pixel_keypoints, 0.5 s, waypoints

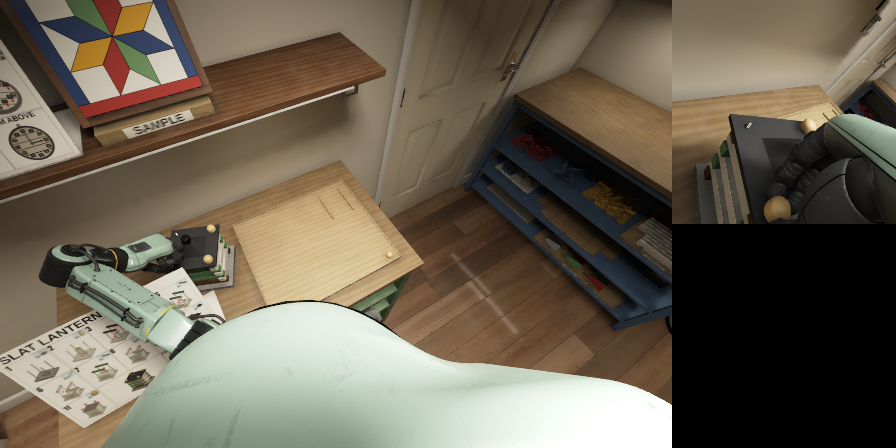R -491 117 822, 0 55 84, 57 -69 45, 13, tips 15 40 148, 31 73 150, 8 71 149, -13 51 67. Base. Camera 936, 0 -55 -83

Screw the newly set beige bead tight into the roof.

R310526501327565497339549504t500499500i500501500m500501500r500500501 B500500500
